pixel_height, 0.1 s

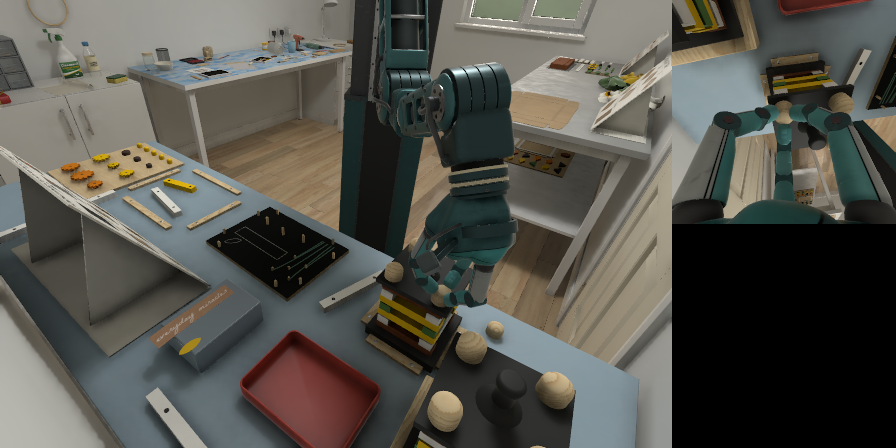R 160 340 333, -2 99 12, -27 -12 95, 15, tips 0 -16 152, 14 8 152, -14 8 153. Base. Camera 501, 2 58 81, 100 -3 0

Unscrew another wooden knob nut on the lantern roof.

R443288155501469496499t500500500i500500500m500500500 B500500500
